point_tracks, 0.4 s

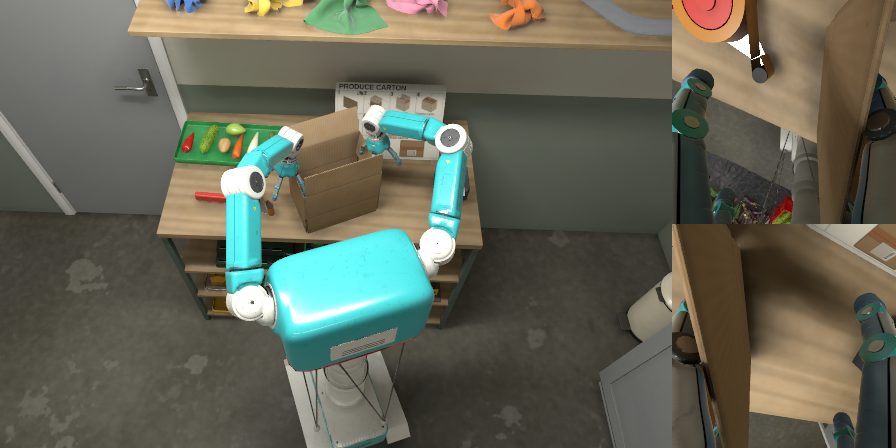R 158 -239 1880, 15 47 87, 90 30 -32, 126, tips 0 -74 123, 73 0 123, 0 73 123, -74 0 123. L -177 -139 1806, -15 58 80, 42 -69 59, 126, tips 0 73 123, 73 0 123, 0 -72 123, -74 0 123. Base. Camera 1642, 0 -54 -84
0: (376.2, 135.9, 1.775)
1: (360.5, 151.3, 1.903)
2: (398.1, 161.8, 1.856)
3: (0.000, -0.074, 0.123)
4: (0.073, 0.000, 0.123)
5: (0.000, 0.073, 0.123)
6: (-0.074, 0.000, 0.123)
10: (286.7, 159.3, 1.711)
11: (293.7, 169.5, 1.849)
12: (273.7, 196.9, 1.763)
13: (0.000, 0.073, 0.123)
14: (0.073, 0.000, 0.123)
15: (0.000, -0.072, 0.123)
16: (-0.074, 0.000, 0.123)
base: (0.000, 0.000, 0.000)

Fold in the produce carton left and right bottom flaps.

0: (371.8, 133.4, 1.754)
1: (351.4, 149.3, 1.874)
2: (389.3, 162.6, 1.840)
3: (0.000, -0.069, 0.124)
4: (0.072, 0.000, 0.123)
5: (0.000, 0.072, 0.123)
6: (-0.068, 0.000, 0.125)
10: (291.8, 152.8, 1.694)
11: (303.4, 160.9, 1.831)
12: (283.8, 191.3, 1.758)
13: (0.000, 0.069, 0.124)
15: (0.000, -0.072, 0.124)
16: (-0.069, 0.000, 0.125)
